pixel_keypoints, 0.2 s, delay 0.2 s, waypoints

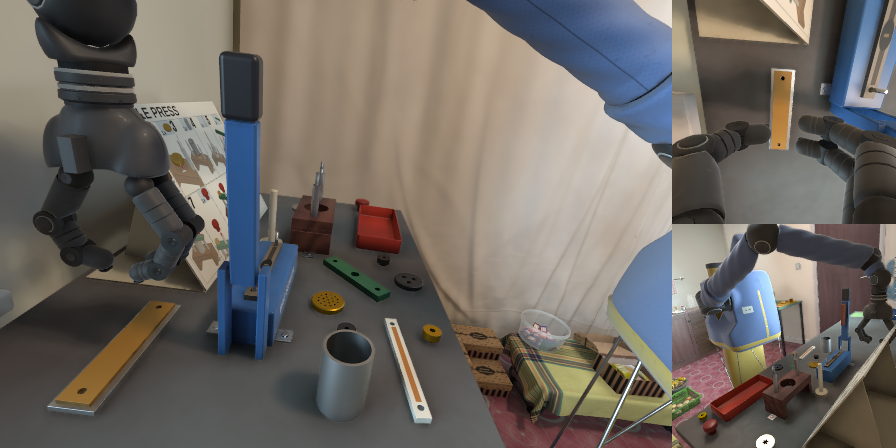R -236 51 380, -9 93 37, 100 10 -1, 30, tips 0 -27 159, 15 26 160, -15 25 160. Base. Camera 316, 12 -93 -36

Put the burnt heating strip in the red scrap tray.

R344379679336514660368518660t500503499i500497499m500497499 B500500500
